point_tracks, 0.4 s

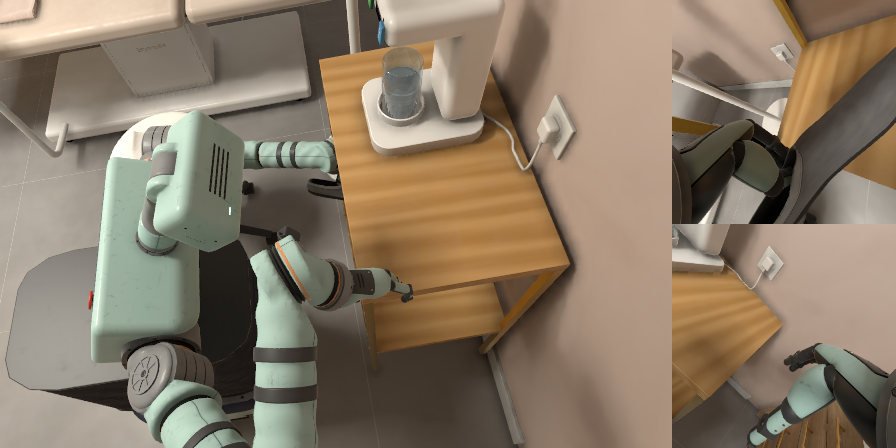R 53 111 701, 9 45 89, 99 -17 -1, 81, tips 13 -10 103, 18 89 104, 3 90 105. L 16 -118 1352, -9 66 75, -37 67 -64, 1, tips 13 -27 103, 18 -42 104, 4 -41 104. Camera 1627, -9 -45 -89
0: (367.7, 267.2, 0.594)
1: (337.0, 302.2, 0.702)
2: (402.8, 290.9, 0.700)
3: (0.013, -0.010, 0.103)
4: (0.018, 0.089, 0.104)
5: (0.003, 0.090, 0.105)
10: (344.9, 150.5, 1.262)
11: (339.2, 184.7, 1.345)
12: (341.8, 180.2, 1.359)
13: (0.013, -0.027, 0.103)
14: (0.018, -0.042, 0.104)
15: (0.004, -0.041, 0.104)

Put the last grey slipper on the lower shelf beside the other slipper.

0: (367.7, 267.6, 0.594)
1: (336.9, 302.5, 0.701)
2: (402.7, 291.2, 0.700)
10: (375.8, 171.2, 1.287)
11: (372.5, 200.9, 1.379)
12: (372.5, 195.7, 1.390)
13: (0.017, -0.058, 0.087)
14: (0.015, -0.020, 0.090)
15: (0.005, -0.025, 0.093)
